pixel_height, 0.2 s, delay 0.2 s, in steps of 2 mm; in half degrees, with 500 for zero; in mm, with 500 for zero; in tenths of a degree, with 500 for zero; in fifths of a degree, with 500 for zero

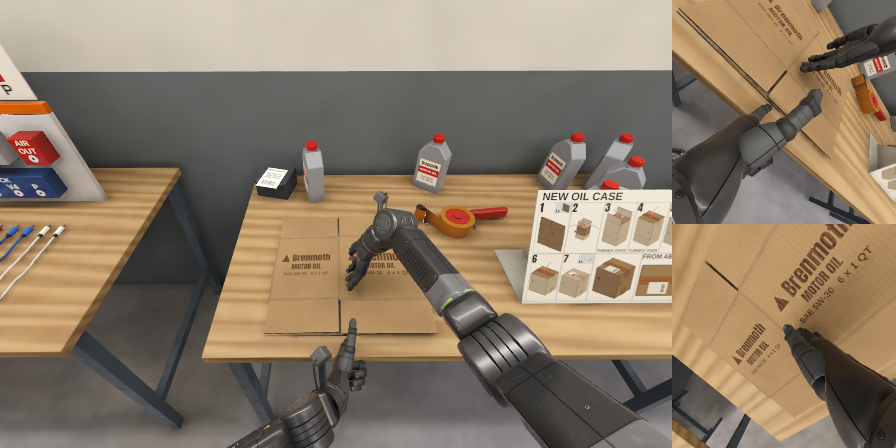R -20 609 511, -93 36 6, 36 92 17, 28, tips 56 104 74, 27 143 97, 4 150 102, -17 144 98, -40 120 88. L 89 671 277, 91 30 29, 41 -56 -72, 13, tips 104 -64 62, 26 -144 97, 5 -40 64, -10 -37 59, -21 -38 55. Base. Head 0 43. Camera 1482, 0 69 73, 100 0 0

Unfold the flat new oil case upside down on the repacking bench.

R327261432499500503504i500500499m500507494r500500500l499502497 L376355406499500500499t500500500i500501500m500500500r500501501l501500500 B500500500 E499500
